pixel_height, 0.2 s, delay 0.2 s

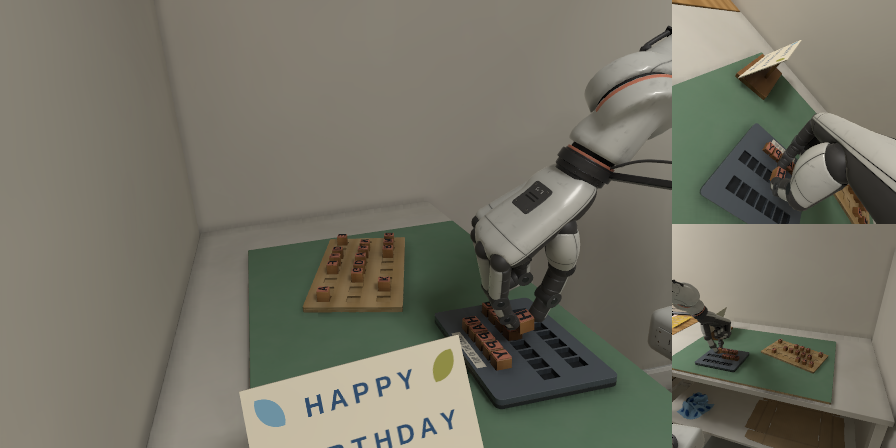R 216 352 569, 7 98 20, -98 10 -16, 6, tips 22 45 176, 23 82 178, 9 64 89, -14 60 80, -31 60 72. Base. Camera 431, -3 34 94, 100 9 0

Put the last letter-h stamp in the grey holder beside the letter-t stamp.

R520321068501502503494t502518495i503483494m500500500r500500500l501500500 B500500500
